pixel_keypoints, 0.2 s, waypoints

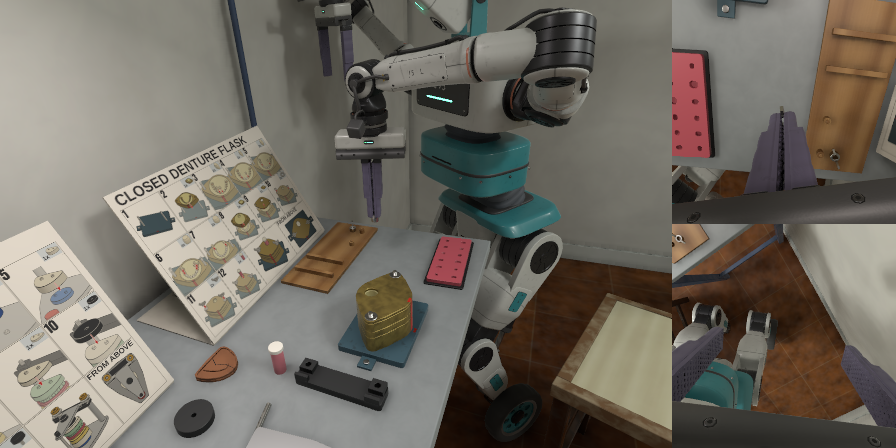R 4 -405 1122, 9 88 46, -41 -39 83, 128. L 79 -29 857, 9 88 47, -98 -1 21, 3. Base. Camera 497, -9 -88 -46

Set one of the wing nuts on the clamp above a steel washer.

R496202500 L540408431539496434548496436 B500500500
